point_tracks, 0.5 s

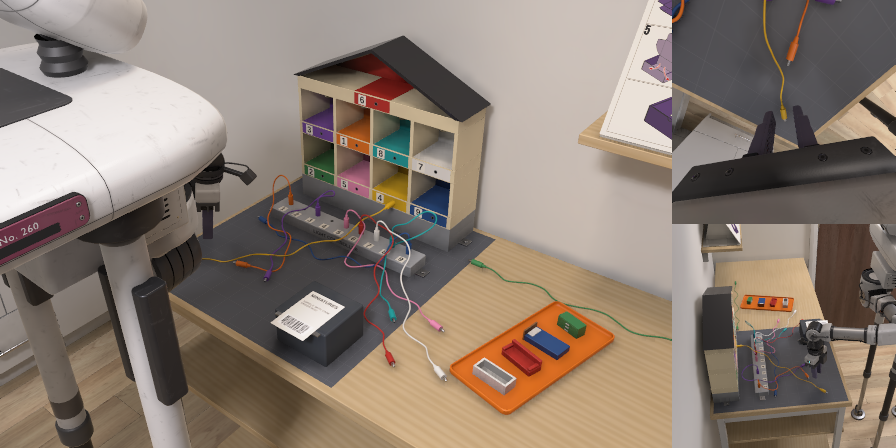R -270 10 1453, -9 85 51, 18 52 -83, 26. Base. Camera 865, -2 -85 -53
0: (206.2, 177.0, 1.391)
1: (206.4, 222.0, 1.472)
2: (206.9, 233.5, 1.434)
base: (0.000, 0.000, 0.000)

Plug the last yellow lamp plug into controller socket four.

0: (186.9, 185.9, 1.401)
1: (181.5, 229.1, 1.481)
2: (179.2, 240.9, 1.442)
